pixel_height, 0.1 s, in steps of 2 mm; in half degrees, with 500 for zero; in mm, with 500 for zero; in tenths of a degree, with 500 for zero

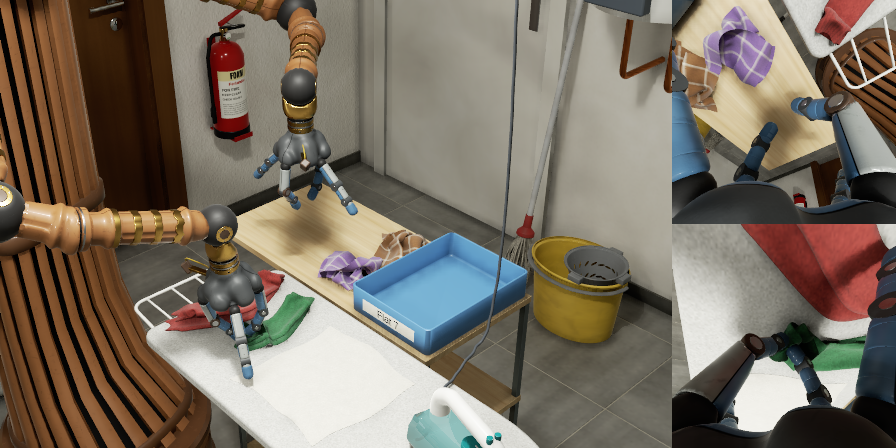R -231 1221 1581, 7 99 7, 97 -9 22, 1, tips 0 -4 178, 138 0 165, 1 17 176, -138 0 164. L -98 1087 1922, 0 100 0, -63 0 -78, 34, tips 0 27 179, 146 0 157, 0 -27 179, -146 0 158. Base. Camera 2124, -1 52 86, 100 2 0

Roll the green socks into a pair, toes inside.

R239328457498500507499t500524484i493500505m500470480r508500506 L303197519500500500501i500500500m500500500r500500500 B500500500
